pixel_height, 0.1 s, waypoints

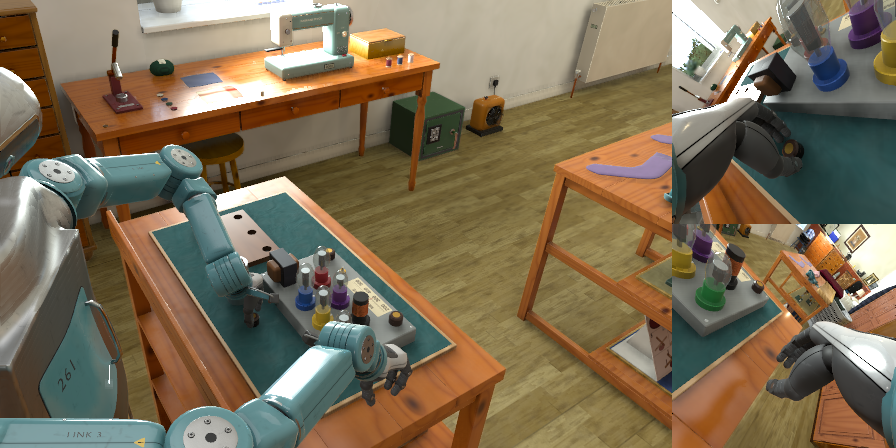R 103 811 674, 0 100 0, 76 0 65, 32, tips 15 23 125, 21 70 126, 4 70 126. L -158 876 937, 0 100 0, -8 0 -100, 37, tips 15 -21 124, 21 -72 125, 4 -73 125. Base. Camera 915, 2 56 83, 100 -3 0

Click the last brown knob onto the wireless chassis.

R380391104500500500501t500500500i500501500m500499500 L252315031500499500499t500500500i500500500m500500500 B500500500
